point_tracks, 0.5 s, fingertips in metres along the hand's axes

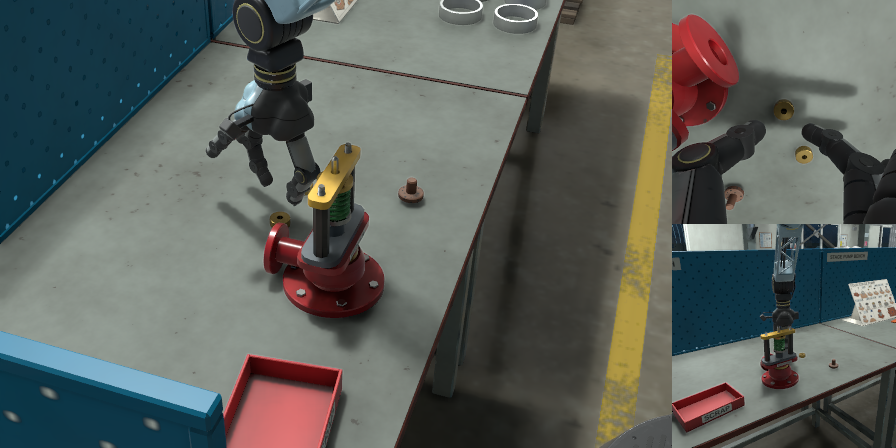R -87 -65 1398, -1 79 62, -70 -44 56, 42, tips 0 -34 176, 30 124 157, 0 31 178, -30 124 157. Camera 881, 1 -79 -61
0: (275.9, 113.5, 1.324)
1: (292.0, 189.3, 1.381)
2: (265.3, 172.6, 1.415)
3 thumb: (0.000, -0.034, 0.176)
4 index: (0.030, 0.124, 0.157)
5 middle: (0.000, 0.031, 0.178)
6 ring: (-0.030, 0.124, 0.157)

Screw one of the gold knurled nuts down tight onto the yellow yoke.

0: (276.6, 122.7, 1.334)
1: (291.7, 197.8, 1.391)
2: (265.4, 180.8, 1.425)
3 thumb: (0.000, -0.033, 0.176)
6 ring: (-0.030, 0.124, 0.158)
